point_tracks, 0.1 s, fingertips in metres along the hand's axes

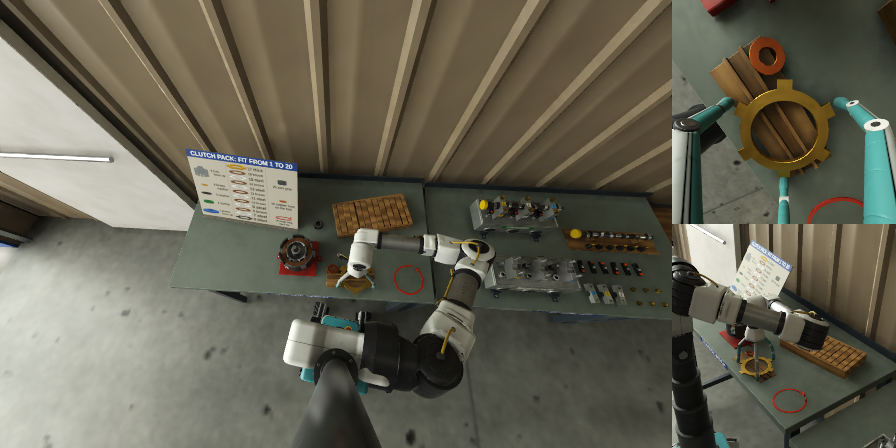R 87 237 1099, 1 43 90, 88 -43 20, 168, tips 0 -90 200, 78 45 200, -78 45 200. Base. Camera 1114, 0 -42 -91
0: (356.2, 268.4, 0.991)
1: (336.0, 285.3, 1.081)
2: (371.9, 265.5, 1.118)
3 thumb: (0.000, -0.090, 0.200)
4 index: (0.078, 0.045, 0.200)
5 middle: (-0.078, 0.045, 0.200)
base: (0.000, 0.000, 0.000)

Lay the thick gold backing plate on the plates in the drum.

0: (356.2, 268.4, 0.991)
1: (338.8, 283.8, 1.083)
2: (369.3, 266.9, 1.115)
3 thumb: (0.000, -0.079, 0.200)
4 index: (0.068, 0.039, 0.200)
5 middle: (-0.068, 0.039, 0.200)
